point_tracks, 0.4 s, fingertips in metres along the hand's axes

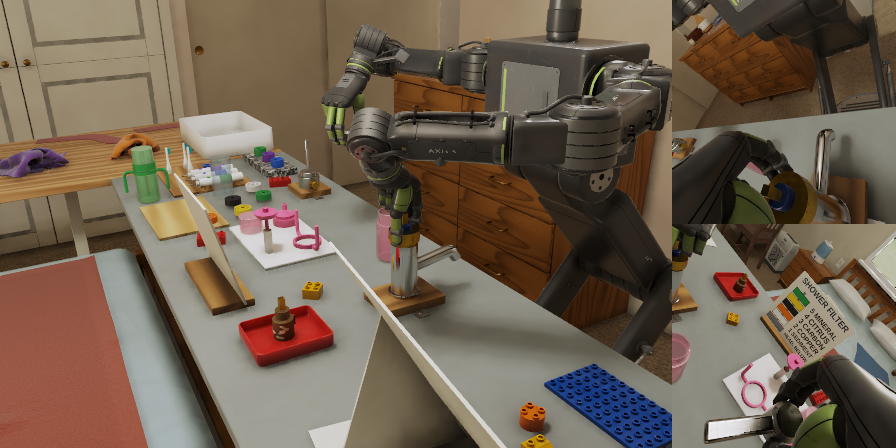R 26 -192 1343, 3 93 37, -66 30 -69, 30, tips 15 23 124, 23 68 125, 6 68 125, -10 43 56, -22 42 50. L 119 13 1053, 4 92 38, -43 36 -83, 45, tips 14 -16 124, 24 -76 125, 6 -77 125, -10 -43 56, -22 -42 51. Base. Camera 546, -4 -93 -37
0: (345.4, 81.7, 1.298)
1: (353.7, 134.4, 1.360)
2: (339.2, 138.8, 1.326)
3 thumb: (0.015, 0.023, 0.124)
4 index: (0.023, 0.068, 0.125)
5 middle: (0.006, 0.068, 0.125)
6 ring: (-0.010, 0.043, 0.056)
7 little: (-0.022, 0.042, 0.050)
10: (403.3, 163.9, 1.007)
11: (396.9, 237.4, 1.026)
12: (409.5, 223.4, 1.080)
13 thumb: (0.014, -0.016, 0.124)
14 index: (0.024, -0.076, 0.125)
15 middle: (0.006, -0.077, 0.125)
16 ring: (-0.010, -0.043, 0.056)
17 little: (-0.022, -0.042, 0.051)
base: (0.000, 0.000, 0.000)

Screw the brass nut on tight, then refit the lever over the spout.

0: (345.5, 81.8, 1.299)
1: (351.6, 135.1, 1.356)
2: (341.5, 138.2, 1.332)
3 thumb: (0.017, 0.050, 0.115)
4 index: (0.021, 0.054, 0.120)
5 middle: (0.006, 0.054, 0.120)
7 little: (-0.021, 0.041, 0.051)
10: (402.9, 163.4, 1.009)
11: (389.9, 232.4, 1.046)
12: (416.5, 227.6, 1.060)
13 thumb: (0.017, -0.048, 0.116)
14 index: (0.022, -0.061, 0.122)
15 middle: (0.006, -0.061, 0.121)
17 little: (-0.021, -0.041, 0.051)
